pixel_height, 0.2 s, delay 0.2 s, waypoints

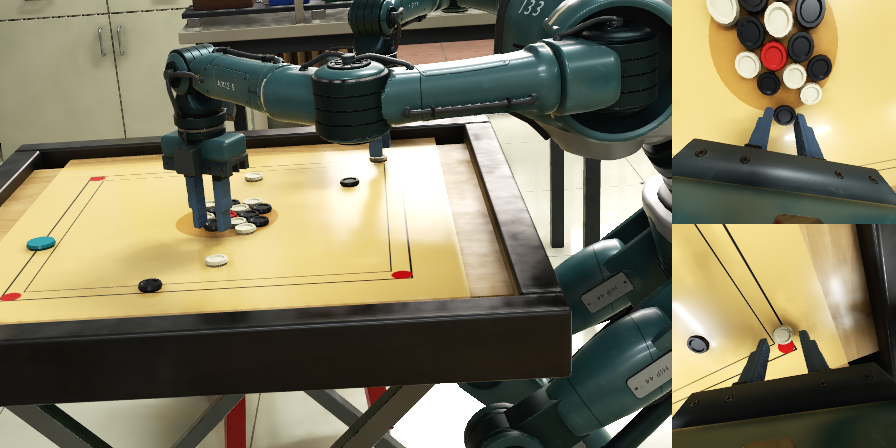R 37 500 1762, 0 100 0, 28 0 96, 42. L -205 500 1445, 0 100 0, 86 0 -52, 30. Base. Camera 527, -2 34 94, 100 7 0

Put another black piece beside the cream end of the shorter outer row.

R379149018500500500493 L214224018500500500499 B500500500
